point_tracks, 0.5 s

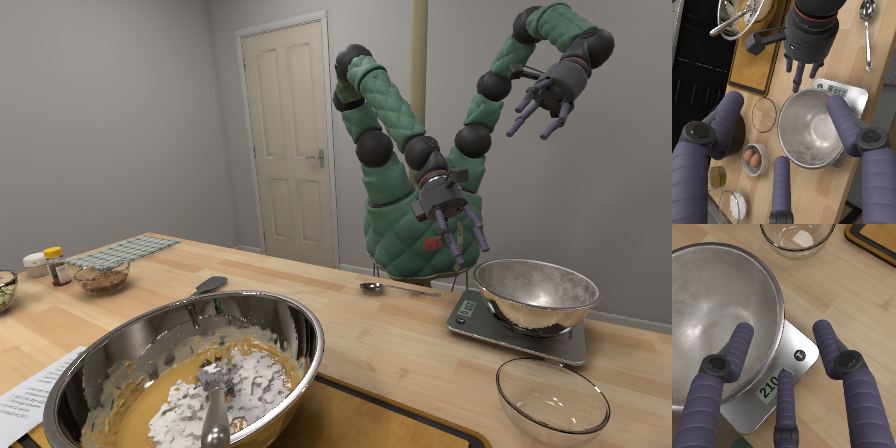R 241 52 634, 21 85 -49, -81 -12 -57, 52. L 376 -196 679, -68 71 -19, -18 8 98, 69. Camera 1311, -5 -95 -29
0: (441.5, 198.3, 0.692)
1: (476.3, 252.3, 0.655)
2: (453.2, 249.4, 0.614)
10: (558.0, 85.6, 0.702)
11: (509.2, 131.8, 0.723)
12: (541.7, 115.4, 0.636)

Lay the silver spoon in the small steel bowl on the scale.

0: (392.2, 179.3, 0.689)
1: (421.1, 235.1, 0.647)
2: (381.5, 227.8, 0.611)
10: (509.0, 129.7, 0.711)
11: (461.6, 172.5, 0.751)
12: (468.8, 164.9, 0.685)
